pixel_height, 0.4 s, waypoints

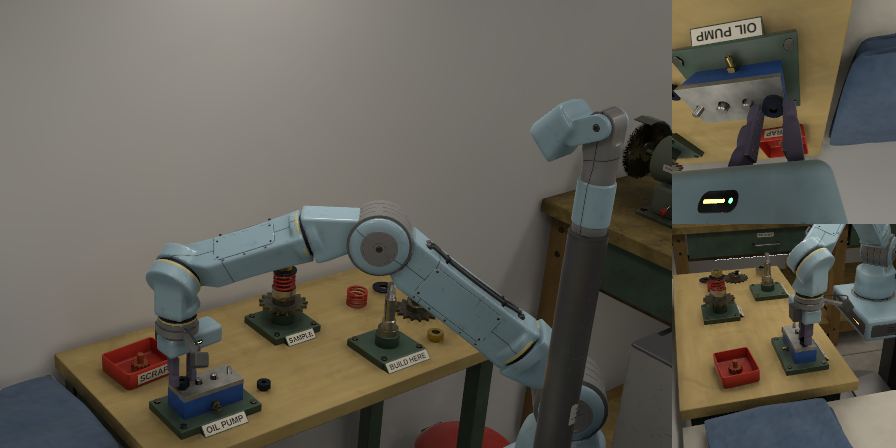R -207 944 1498, -1 100 0, -74 -1 -68, 23. Base. Camera 1029, 2 40 92, 100 -6 0

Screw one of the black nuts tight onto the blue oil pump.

R175374085499605500477
